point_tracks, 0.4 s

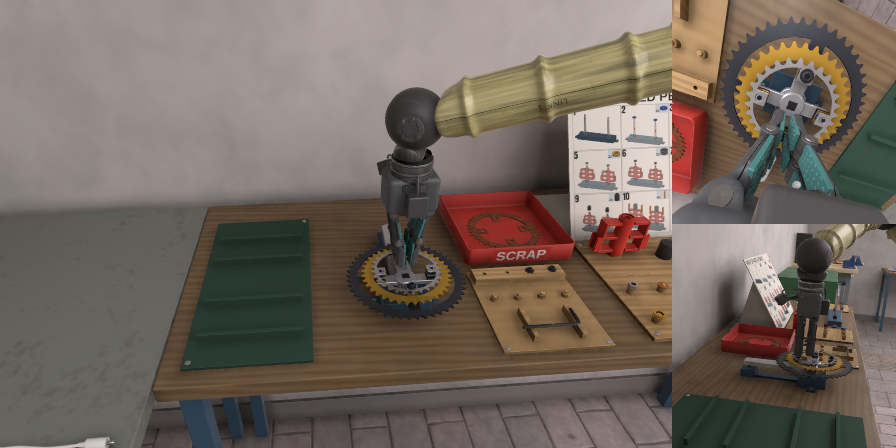R 115 44 782, 1 84 55, -99 8 -11, 8. Camera 558, -2 -84 -55
0: (408.7, 186.6, 0.717)
1: (411.1, 248.1, 0.784)
2: (395.2, 249.6, 0.781)

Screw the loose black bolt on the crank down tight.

0: (399.9, 185.8, 0.721)
1: (400.2, 250.4, 0.781)
2: (391.0, 245.6, 0.793)
